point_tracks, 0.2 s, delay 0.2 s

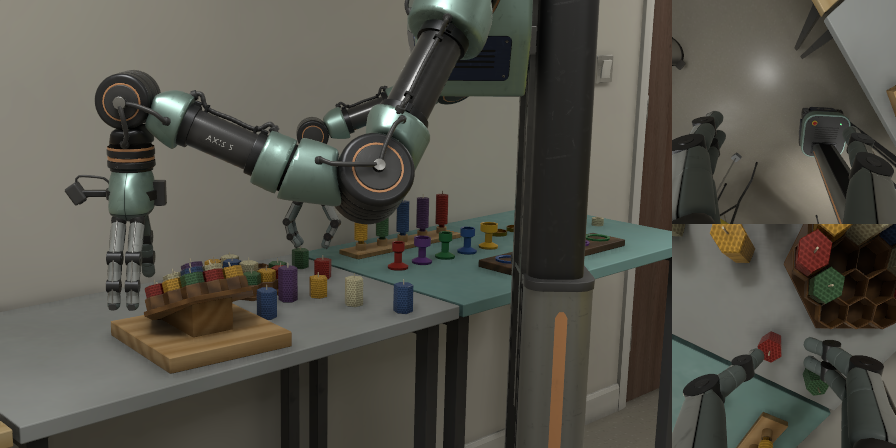R -53 36 2227, -1 98 22, -96 -7 25, 43, tips 0 -31 146, 12 30 146, -12 30 147. L -257 74 1309, 0 98 22, 3 -22 98, 126, tips 0 75 145, 12 -74 147, -12 -74 147. Base. Camera 608, 1 -98 -22
0: (311.1, 185.7, 2.201)
1: (324.6, 240.7, 2.219)
2: (296.8, 238.5, 2.236)
3: (0.000, -0.031, 0.146)
4: (0.012, 0.030, 0.146)
5: (-0.012, 0.030, 0.147)
10: (131.5, 189.0, 1.283)
11: (147.2, 265.8, 1.381)
12: (122.2, 297.0, 1.238)
13: (0.000, 0.075, 0.145)
14: (0.012, -0.074, 0.147)
15: (-0.012, -0.074, 0.147)
base: (0.000, 0.000, 0.000)

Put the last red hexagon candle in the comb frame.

0: (322.6, 191.9, 2.213)
1: (336.3, 246.4, 2.231)
2: (308.5, 244.5, 2.247)
5: (-0.012, 0.030, 0.146)
10: (131.2, 189.1, 1.283)
11: (146.9, 265.9, 1.381)
12: (122.0, 297.1, 1.238)
